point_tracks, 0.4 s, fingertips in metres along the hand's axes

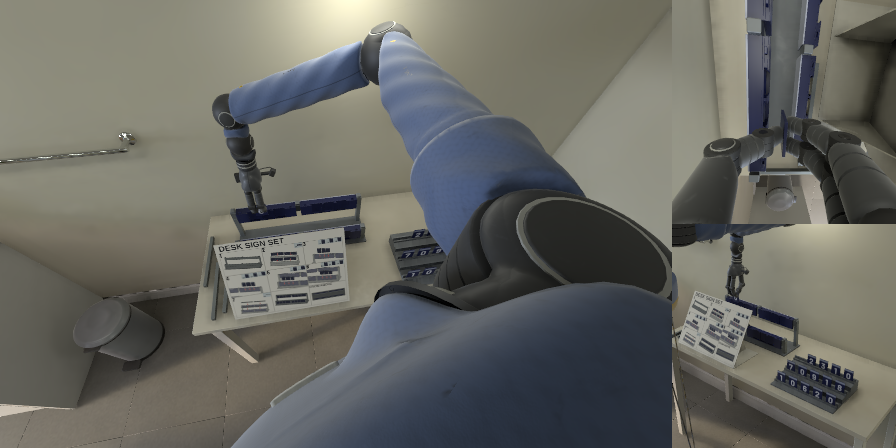R -286 -67 973, 0 67 74, 17 73 -66, 0, tips 0 -10 175, 15 9 177, -15 9 178. Base. Head -41 52. Camera 956, 0 -61 -79
0: (250.8, 179.5, 0.884)
1: (258.6, 203.3, 0.980)
2: (258.5, 206.9, 0.966)
3 thumb: (0.000, -0.010, 0.175)
4 index: (0.015, 0.009, 0.177)
5 middle: (-0.015, 0.009, 0.178)
base: (0.000, 0.000, 0.000)
head: (-0.713, 0.905)

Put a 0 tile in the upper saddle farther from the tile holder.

0: (238.3, 176.8, 0.888)
1: (247.2, 200.6, 0.984)
2: (247.0, 204.2, 0.971)
3 thumb: (0.000, 0.021, 0.156)
4 index: (0.015, -0.015, 0.165)
5 middle: (-0.015, -0.015, 0.165)
head: (-0.710, 0.905)
